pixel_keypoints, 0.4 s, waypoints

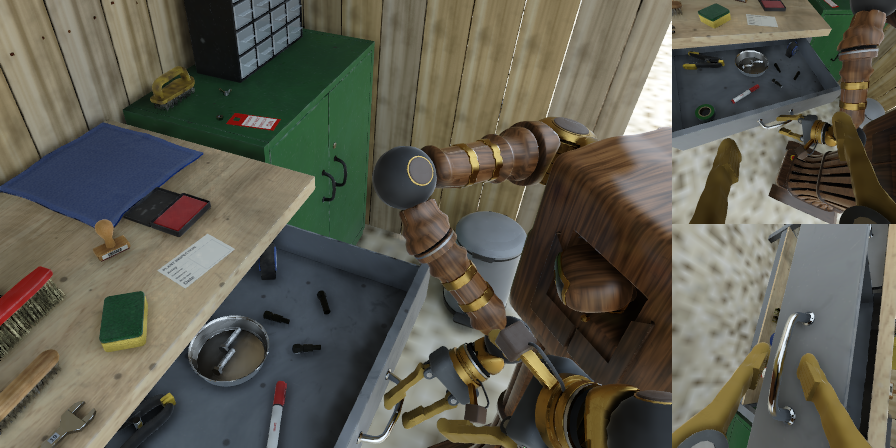R 108 304 858, -76 60 25, -65 -73 -23, 32. L 156 177 575, -40 7 91, 57 -76 31, 100. Camera 1601, 0 -76 -65

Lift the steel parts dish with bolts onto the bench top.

R617666428566739448544709445 L726779501665670501613809500
